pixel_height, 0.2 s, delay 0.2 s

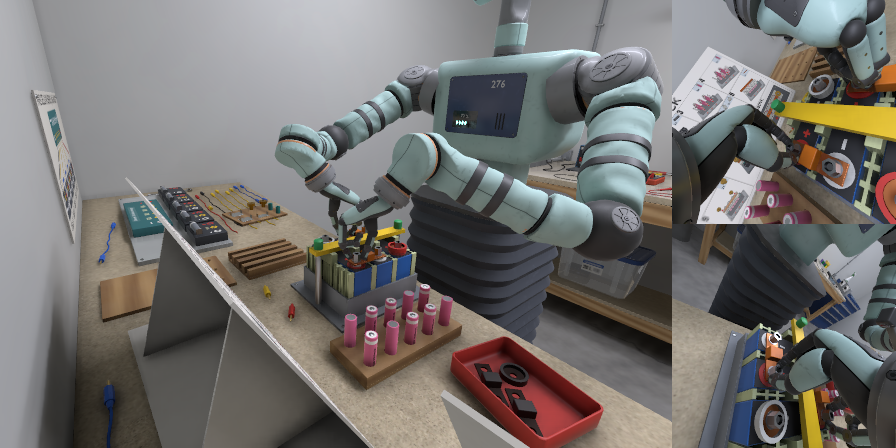R 25 257 667, 0 100 0, 100 0 8, 3, tips 13 28 104, 13 52 105, 5 36 62. L 42 257 552, 0 100 1, 100 0 7, 5, tips 11 -26 105, 13 -51 105, 6 -37 62. Base. Camera 378, 1 34 94, 100 -2 0

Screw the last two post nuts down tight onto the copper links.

R345230121500510500497t501511496i502489496m500500498 L355253121499509500495t503486496i502512496m500500498 B500500500
